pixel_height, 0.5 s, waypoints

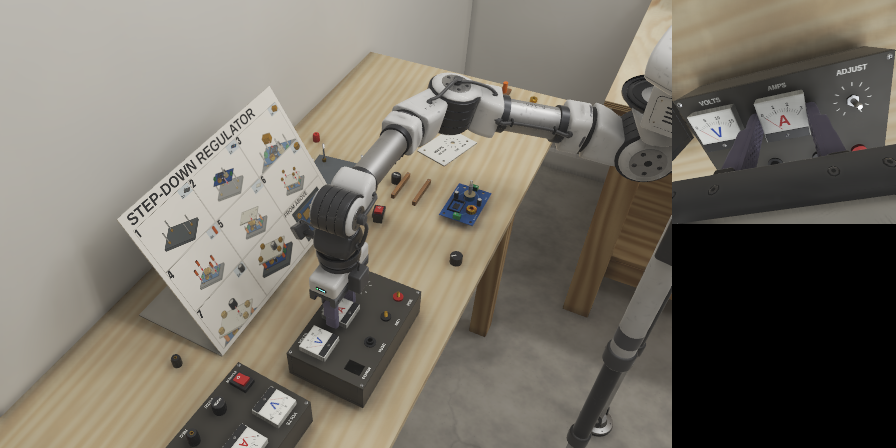R -22 851 675, -1 100 -1, 49 1 87, 47. Base. Camera 930, -3 70 72, 100 4 0

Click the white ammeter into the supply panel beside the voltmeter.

R340308076500500500490 B500500500
